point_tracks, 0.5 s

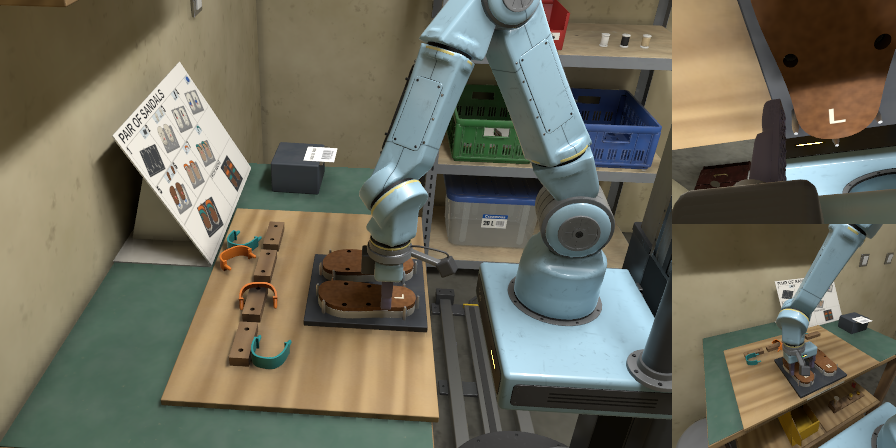R 82 123 1062, -2 86 51, 6 -51 86, 70. Camera 718, 2 -86 -52
0: (389.6, 236.3, 1.001)
1: (385.3, 316.3, 1.024)
2: (385.2, 282.6, 1.101)

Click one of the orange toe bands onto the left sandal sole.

0: (338.7, 200.5, 1.031)
1: (326.2, 280.7, 1.024)
2: (351.7, 264.4, 1.100)
